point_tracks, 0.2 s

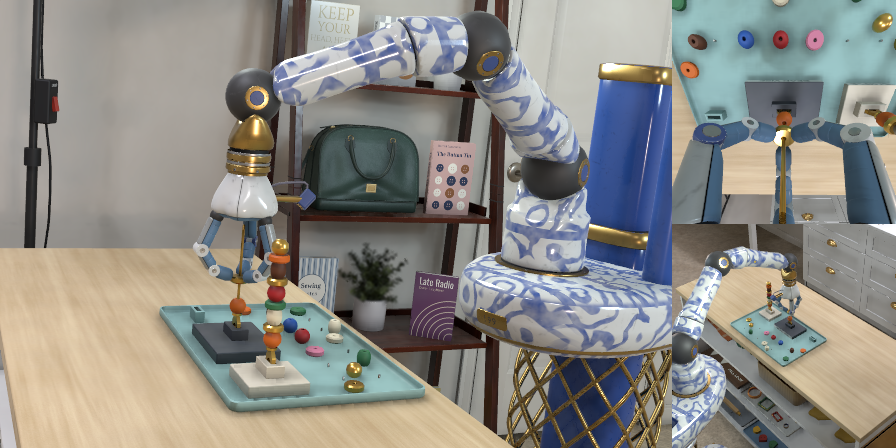R -134 76 1210, -10 98 18, -11 17 -98, 19, tips 0 -18 132, 15 9 133, -15 8 133. Camera 406, 9 -98 -18
0: (244.9, 192.7, 1.188)
1: (241.1, 275.1, 1.229)
2: (234.8, 281.8, 1.191)
3: (0.000, -0.018, 0.132)
4: (0.015, 0.009, 0.133)
5: (-0.015, 0.008, 0.133)

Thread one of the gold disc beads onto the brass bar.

0: (244.5, 198.0, 1.189)
1: (239.5, 281.4, 1.223)
2: (235.6, 285.7, 1.199)
3: (0.000, -0.012, 0.128)
4: (0.007, 0.004, 0.127)
5: (-0.007, 0.004, 0.127)
